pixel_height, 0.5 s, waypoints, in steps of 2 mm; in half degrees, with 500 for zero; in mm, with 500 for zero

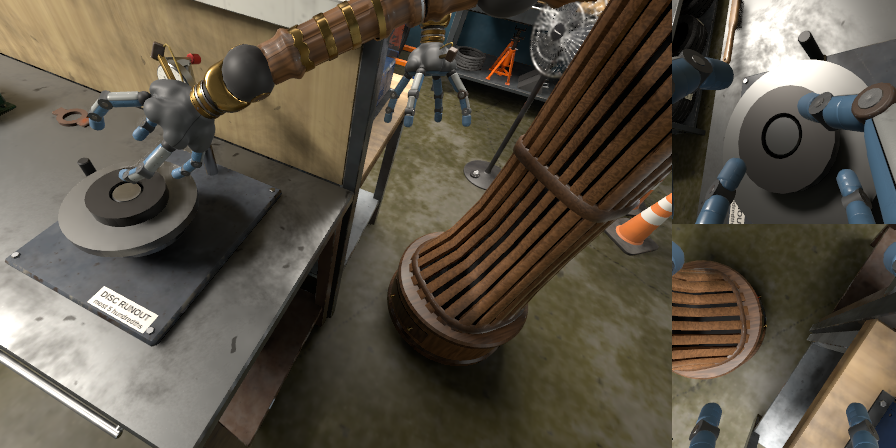R 285 485 783, 7 86 -50, -79 35 50, 195, tips 0 -110 179, 109 0 179, 0 109 179, -109 0 179. L -344 423 512, -82 57 2, -8 -14 99, 77, tips 0 30 179, 67 0 179, 0 -67 179, -94 0 182. Camera 1559, 7 77 63, 100 -9 0

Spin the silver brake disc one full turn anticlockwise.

R424117537500500500500 L120169576489497493501t500500500i500500500m500500500r485501496
